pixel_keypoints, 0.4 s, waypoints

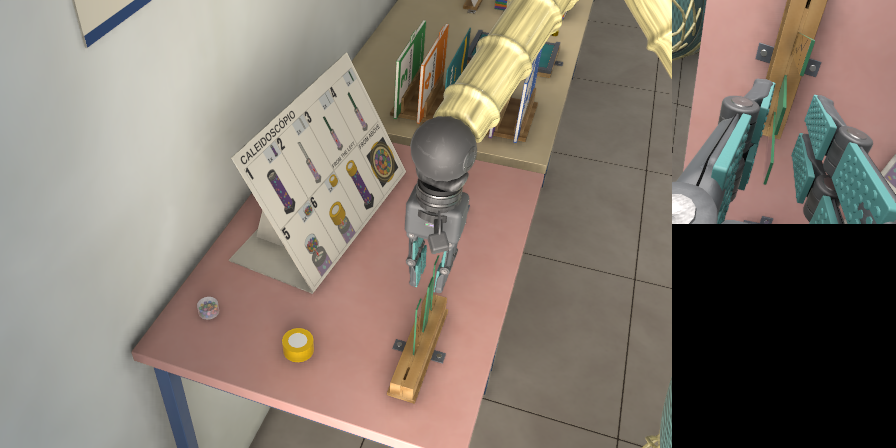R 146 72 1107, 1 75 66, -93 -23 28, 26. Camera 964, -1 -75 -66

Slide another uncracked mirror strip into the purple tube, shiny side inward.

R597492508602583509580575506
